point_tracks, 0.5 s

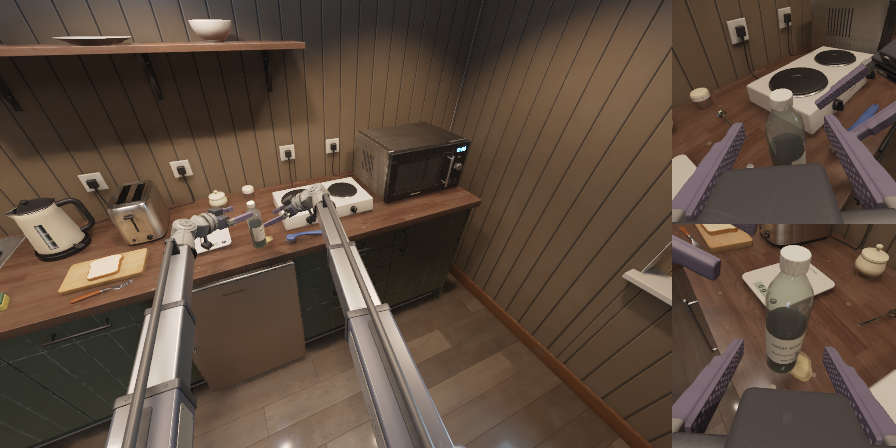R -257 -25 1052, -82 35 45, 18 -59 79, 80. L -357 -46 981, 36 -29 89, 93 23 -30, 80. Camera 1676, 0 -80 -60
0: (293.1, 205.3, 0.998)
1: (265.6, 224.0, 1.013)
2: (275.0, 209.8, 1.092)
10: (214.0, 219.6, 0.874)
11: (250.0, 213.6, 0.965)
12: (228.0, 207.9, 0.996)

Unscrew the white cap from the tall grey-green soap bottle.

0: (281.0, 200.6, 1.033)
1: (256.2, 222.7, 1.031)
2: (260.7, 209.0, 1.109)
10: (215.1, 208.8, 0.932)
11: (252.0, 209.4, 0.997)
12: (239.8, 201.0, 1.045)
